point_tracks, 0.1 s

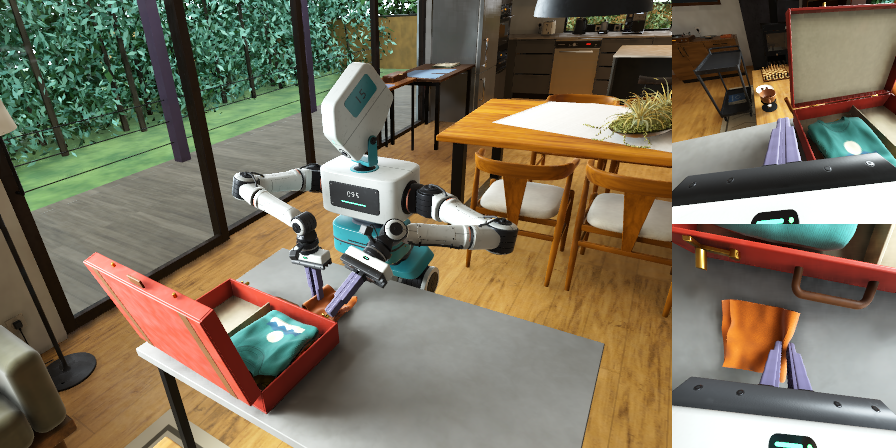R -60 232 1488, 14 90 40, -82 -12 56, 11. L -10 209 1098, -61 72 -32, -72 -35 60, 0. Base. Camera 1672, -7 -89 -45
0: (310.6, 261.9, 1.439)
1: (320.4, 294.7, 1.479)
2: (313.0, 292.8, 1.496)
10: (360.4, 271.7, 1.136)
11: (327.9, 307.2, 1.104)
12: (333.8, 311.0, 1.092)
base: (0.000, 0.000, 0.000)

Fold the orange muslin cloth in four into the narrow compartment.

0: (311.8, 256.0, 1.425)
1: (320.7, 289.1, 1.466)
2: (313.9, 287.3, 1.482)
10: (360.3, 271.7, 1.136)
11: (327.3, 306.9, 1.105)
12: (334.3, 311.4, 1.091)
